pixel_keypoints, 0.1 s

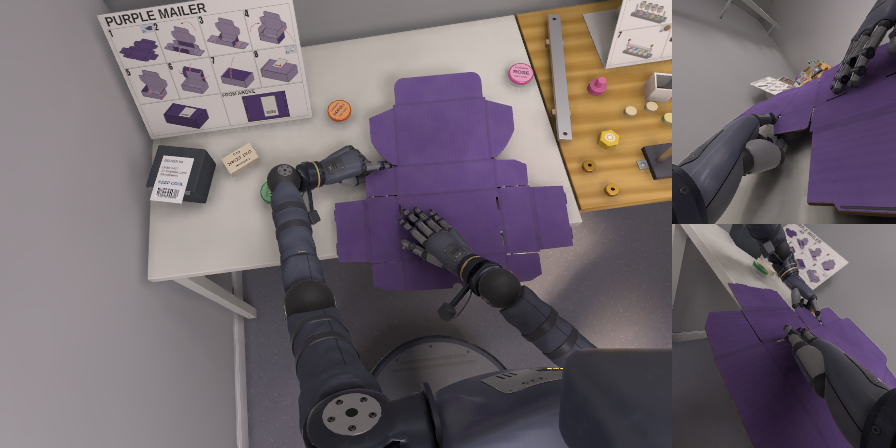R 211 69 1000, -7 14 99, -60 -80 7, 30, tips 55 104 74, 27 143 97, 4 155 100, -18 145 98, -39 121 88. L 82 -115 1060, 59 9 80, -73 49 48, 0, tips 33 -78 95, 28 -108 121, 5 -41 64, -10 -38 59, -22 -37 55. Base. Camera 1772, -8 -34 -94

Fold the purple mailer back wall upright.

R606541521597559519585536519t501500500i500500500m500499502r501500499l500502497 L503410492529428492536421491t500499500i500497500m500500500r500500500l500500501 B500500500
